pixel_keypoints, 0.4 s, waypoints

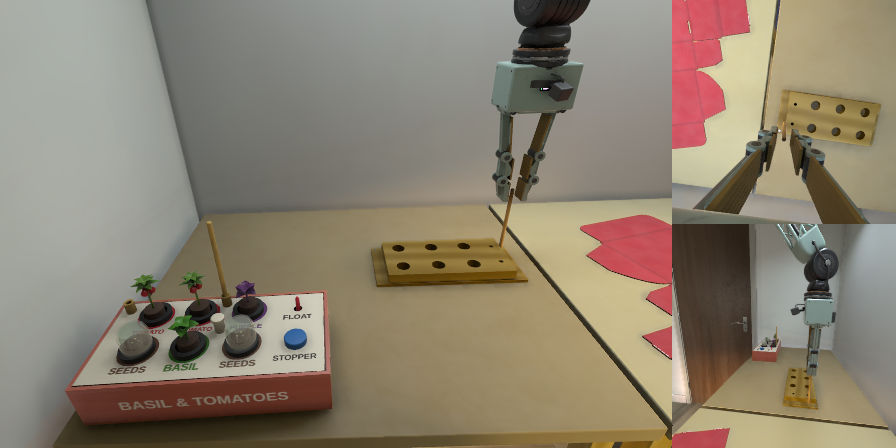R 367 -74 769, 4 88 48, -100 4 1, 26. Base. Camera 487, -4 -87 -48

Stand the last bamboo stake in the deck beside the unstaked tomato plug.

R682389526676470524667471524 B500500500
